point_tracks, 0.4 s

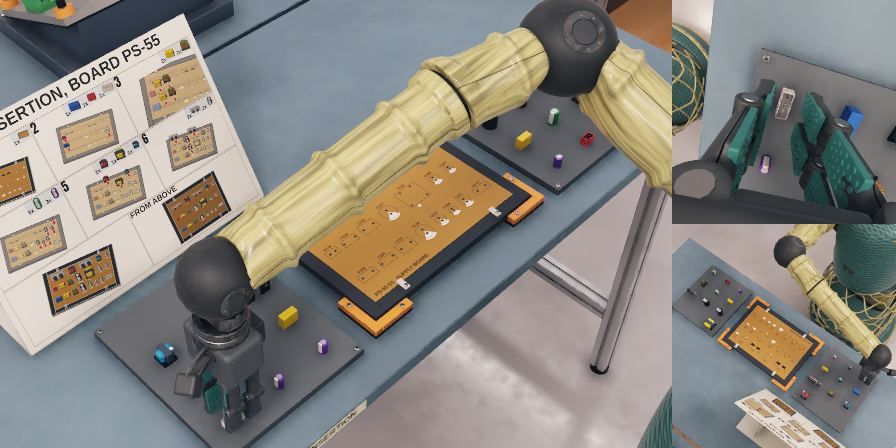R -127 217 1237, 0 69 72, -70 -51 49, 26. Camera 1102, 0 -69 -72
0: (223.1, 341.4, 1.151)
1: (243.5, 412.6, 1.226)
2: (218.9, 389.9, 1.249)

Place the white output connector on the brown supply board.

0: (223.4, 342.2, 1.152)
1: (243.4, 413.4, 1.227)
2: (218.9, 390.6, 1.250)
